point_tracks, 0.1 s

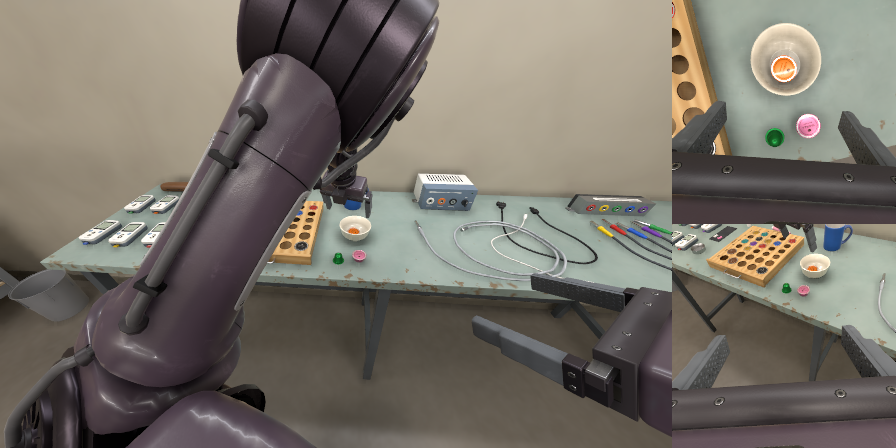R 206 91 253, -43 -5 90, 87 -29 40, 110. L 35 -45 653, 15 54 83, 92 23 -31, 110. Camera 520, 0 -80 -60
0: (732.4, 373.3, 0.146)
1: (482.5, 331.7, 0.227)
2: (545.3, 281.3, 0.280)
10: (342.0, 178.9, 0.553)
11: (368.7, 212.4, 0.632)
12: (326.8, 203.3, 0.673)

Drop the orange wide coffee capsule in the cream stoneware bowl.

done
